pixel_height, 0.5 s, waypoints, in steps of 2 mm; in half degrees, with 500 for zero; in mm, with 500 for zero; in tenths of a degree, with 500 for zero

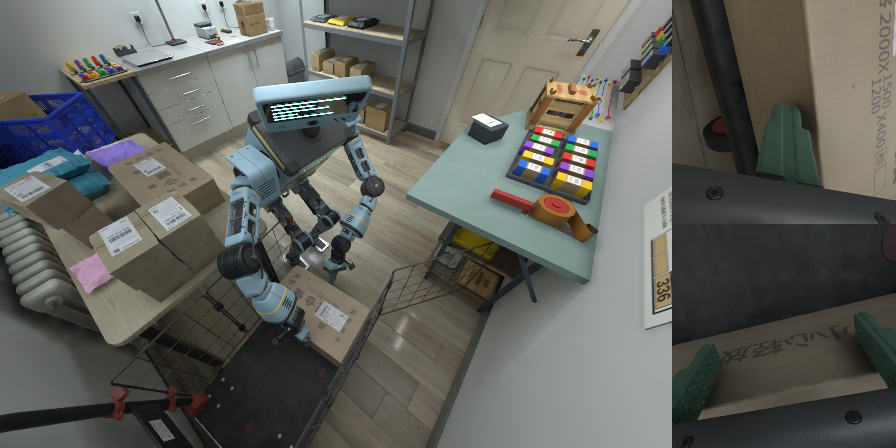R -187 1086 275, -9 100 -3, -83 -6 55, 104. L -40 1077 516, -23 82 -53, -73 -50 -46, 0. Base. Camera 1490, -1 77 64, 100 2 0

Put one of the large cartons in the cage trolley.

R300333198500501499499 L327284208493504504500 B500500500
